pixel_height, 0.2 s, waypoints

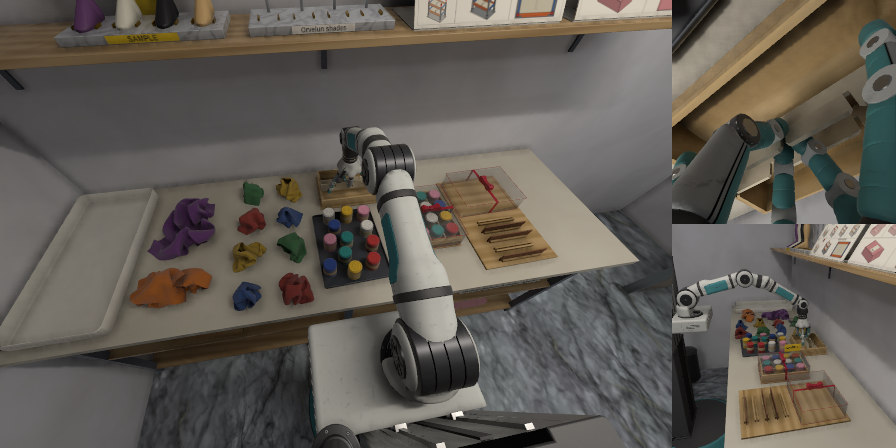R 57 783 793, 1 100 9, -15 -8 99, 2, tips 0 -7 146, 89 -29 145, 6 8 148, -6 8 147, -89 -29 146. Base. Camera 853, 0 81 59, 100 0 0

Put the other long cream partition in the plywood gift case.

R348185054500500503498t500508495i500500500m493492494r508493494l500500500 B500500500
